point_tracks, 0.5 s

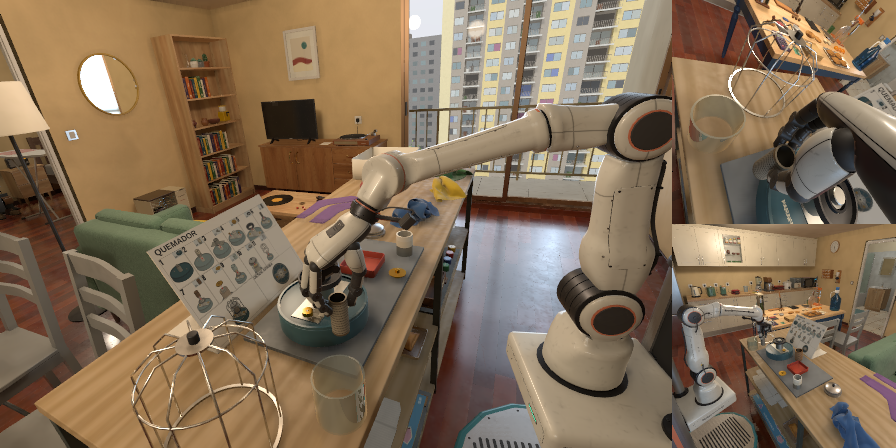R 4 168 726, 8 91 41, -96 19 -23, 32, tips 21 38 176, 33 92 178, 8 91 178, -14 61 79, -31 60 72. Camera 1426, -8 -91 -40
0: (331.8, 252.5, 0.677)
1: (348.2, 297.9, 0.732)
2: (325.1, 303.8, 0.720)
3: (0.021, 0.038, 0.176)
4: (0.033, 0.092, 0.178)
5: (0.008, 0.091, 0.178)
6: (-0.014, 0.061, 0.079)
7: (-0.031, 0.060, 0.072)

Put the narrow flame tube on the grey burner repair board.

0: (338.3, 287.4, 0.686)
1: (350.8, 330.5, 0.740)
2: (334.7, 335.2, 0.731)
3: (0.022, 0.050, 0.174)
4: (0.033, 0.087, 0.177)
5: (0.008, 0.085, 0.176)
6: (-0.015, 0.061, 0.079)
7: (-0.030, 0.059, 0.073)
